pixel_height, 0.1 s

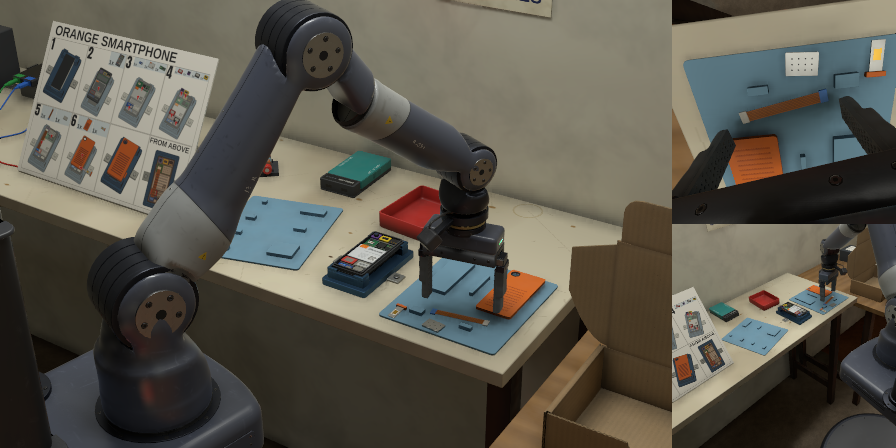R 157 923 1421, 0 100 0, -91 0 42, 101. Camera 963, -2 49 87, 100 4 0

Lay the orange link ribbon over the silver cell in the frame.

R460302028500500500500
